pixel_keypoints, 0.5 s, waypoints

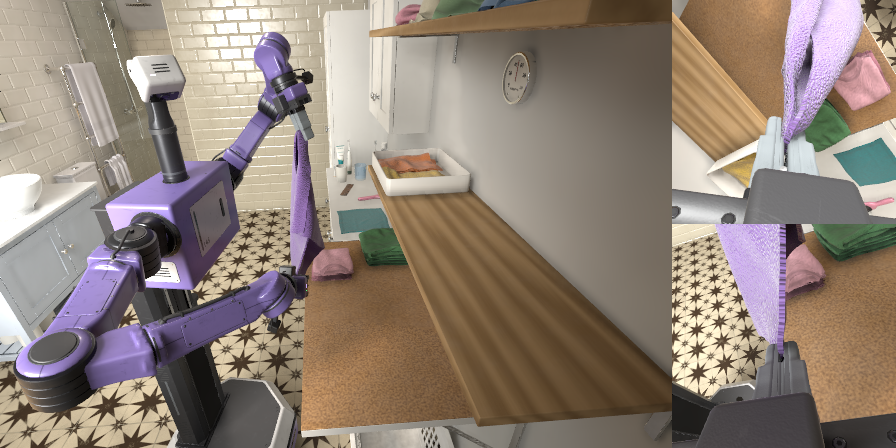R -102 146 896, 13 3 99, 99 4 -13, 3. L -78 -235 911, 37 86 34, -61 -5 79, 7. Base. Camera 1647, -3 -88 -47

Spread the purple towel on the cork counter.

R447593499458583498463583499 L452299501468367498473365505 B500500500
